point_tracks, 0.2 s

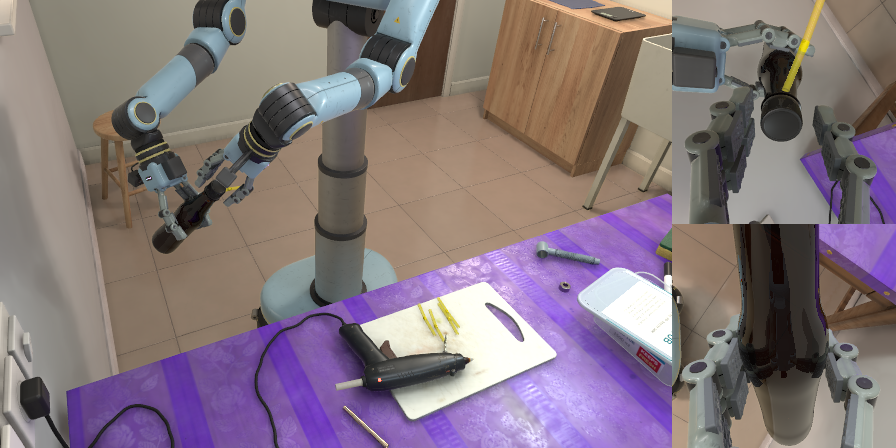R -281 11 1001, 39 90 22, -50 41 -76, 47. L -211 -62 917, -60 46 65, 70 69 17, 46. Camera 1527, 2 -79 -61
0: (162.2, 172.0, 0.974)
1: (202.6, 221.6, 1.026)
2: (178.1, 235.9, 0.975)
10: (250.0, 151.0, 0.838)
11: (230.4, 200.8, 0.922)
12: (203.0, 175.0, 0.911)

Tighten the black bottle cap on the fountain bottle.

0: (162.3, 172.0, 0.974)
1: (201.8, 222.1, 1.025)
2: (179.1, 235.3, 0.977)
10: (250.2, 149.9, 0.836)
11: (230.8, 200.0, 0.921)
12: (203.1, 174.3, 0.909)
